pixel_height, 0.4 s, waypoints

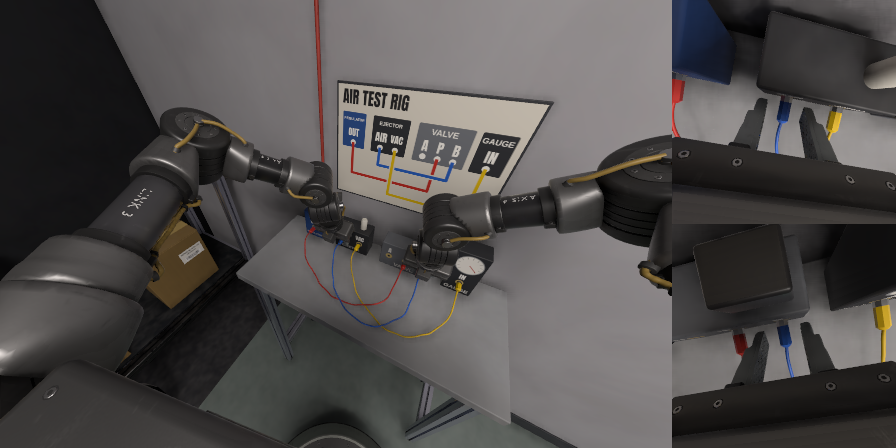R 248 535 395, 19 91 38, 89 1 -47, 38. L 14 533 522, 20 91 36, 88 0 -48, 38. Base. Camera 591, 0 67 75, 100 0 0

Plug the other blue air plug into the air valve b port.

R424272103500500500516 L331236104500500500516 B500500500
